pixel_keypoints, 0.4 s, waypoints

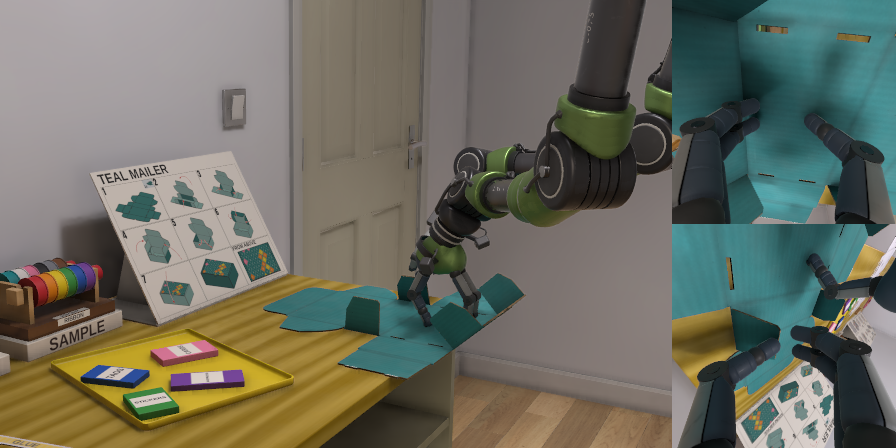R 160 92 1607, -56 74 -37, -13 -52 -84, 11, tips 0 -13 139, 12 15 143, -12 16 143. L 190 169 1478, 7 99 15, -86 -2 52, 49, tips 0 31 144, 12 -34 147, -12 -35 146. Base. Camera 478, 1 -98 -20

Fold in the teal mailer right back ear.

R605527484573610494571587476t500477508i500510504m500509504 L603552502586649504631653497t500517504i500500500m500501500 B500500500
